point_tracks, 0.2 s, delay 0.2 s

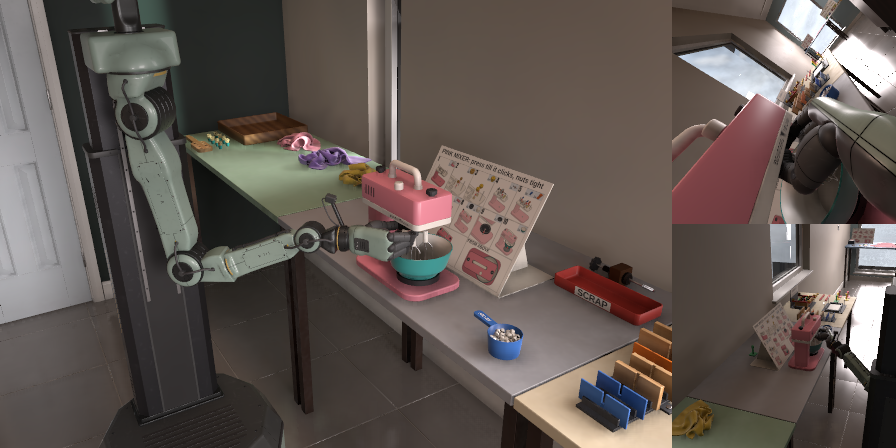R 195 7 1495, 90 -24 35, 42 39 -82, 0, tips 20 46 128, 25 64 132, 8 54 76, -13 52 67. Base. Camera 1549, -3 -92 -39
0: (371.0, 238.3, 1.453)
1: (411.9, 224.4, 1.503)
2: (416.2, 227.6, 1.487)
3: (0.020, 0.046, 0.128)
4: (0.025, 0.064, 0.132)
5: (0.008, 0.054, 0.076)
6: (-0.013, 0.052, 0.067)
base: (0.000, 0.000, 0.000)

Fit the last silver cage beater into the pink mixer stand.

0: (370.1, 237.6, 1.451)
1: (411.1, 225.1, 1.504)
2: (415.4, 228.3, 1.487)
3: (0.020, 0.048, 0.127)
4: (0.025, 0.060, 0.129)
